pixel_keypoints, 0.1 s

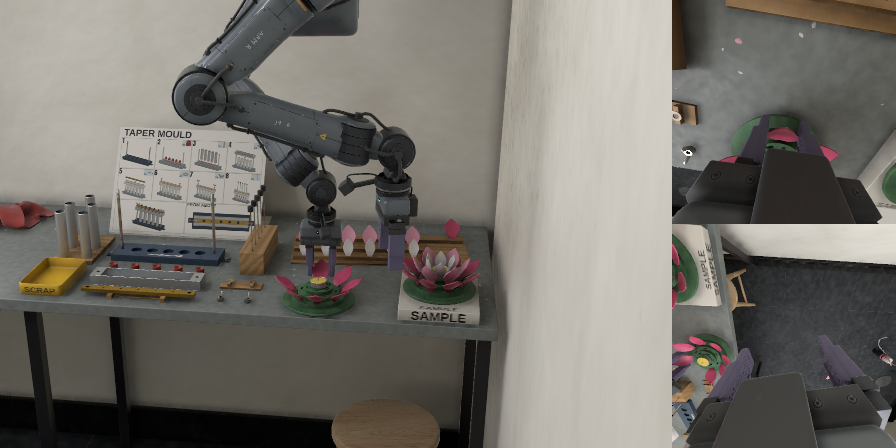R 105 56 1702, -1 93 36, 12 35 -93, 94. L -35 110 2117, -1 92 38, 100 3 -6, 41. Base. Camera 898, 1 -93 -36

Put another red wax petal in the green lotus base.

L484498500500567500469566500 B500500500
